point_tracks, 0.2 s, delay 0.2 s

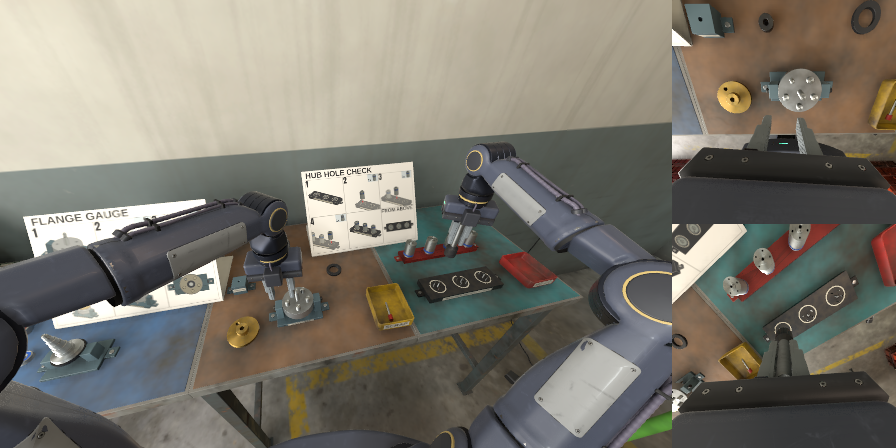R 325 42 607, 0 80 60, 96 17 -23, 15. L -127 161 528, 1 80 60, 99 -8 10, 35. Base. Camera 584, 0 -80 -60
0: (470.8, 200.4, 0.535)
1: (447.8, 237.2, 0.612)
2: (461.9, 239.7, 0.603)
10: (272.0, 254.7, 0.456)
11: (292.8, 289.9, 0.530)
12: (269.0, 292.5, 0.525)
base: (0.000, 0.000, 0.000)

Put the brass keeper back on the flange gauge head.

0: (470.8, 200.0, 0.534)
1: (450.8, 237.5, 0.609)
2: (458.7, 238.9, 0.604)
10: (224.9, 266.6, 0.450)
11: (254.7, 300.3, 0.525)
12: (226.1, 303.5, 0.518)
